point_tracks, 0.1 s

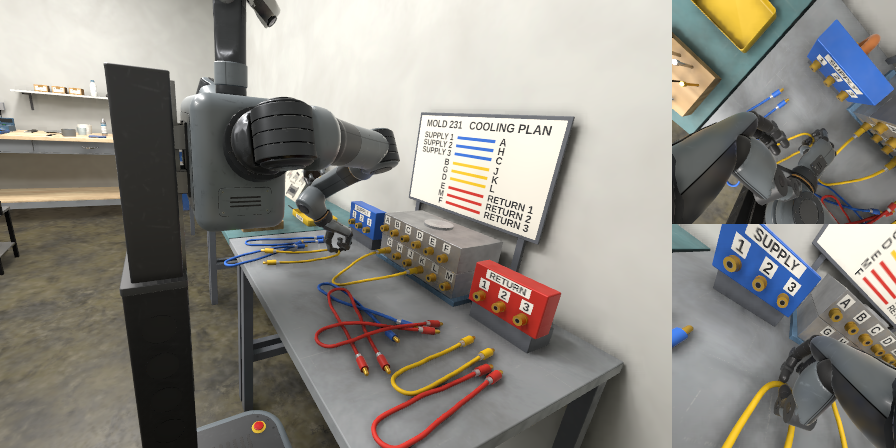R 12 100 1139, -1 95 32, 96 -8 25, 0, tips 18 35 107, 24 53 109, 6 45 64, -14 42 56. L -48 -129 1142, 29 74 -61, 25 -67 -70, 47, tips 17 -15 124, 26 -79 125, 6 -79 125, -13 -41 66. Base. Camera 1279, 8 -95 -30
0: (338.8, 218.8, 1.100)
1: (335.7, 252.0, 1.136)
2: (341.2, 251.4, 1.141)
3: (0.018, 0.035, 0.107)
4: (0.024, 0.053, 0.109)
5: (0.006, 0.045, 0.064)
6: (-0.014, 0.042, 0.056)
10: (312.6, 164.3, 1.215)
11: (323.4, 178.6, 1.118)
12: (319.2, 193.1, 1.166)
13: (0.017, -0.015, 0.124)
14: (0.026, -0.079, 0.125)
15: (0.006, -0.079, 0.125)
16: (-0.013, -0.041, 0.066)
base: (0.000, 0.000, 0.000)

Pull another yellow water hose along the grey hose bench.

0: (337.4, 209.3, 1.092)
1: (336.6, 243.0, 1.130)
2: (342.3, 242.0, 1.134)
3: (0.021, 0.055, 0.096)
4: (0.023, 0.034, 0.096)
6: (-0.013, 0.042, 0.056)
10: (312.6, 164.3, 1.215)
11: (323.3, 178.6, 1.119)
12: (319.1, 193.2, 1.166)
15: (0.006, -0.078, 0.125)
16: (-0.013, -0.041, 0.067)
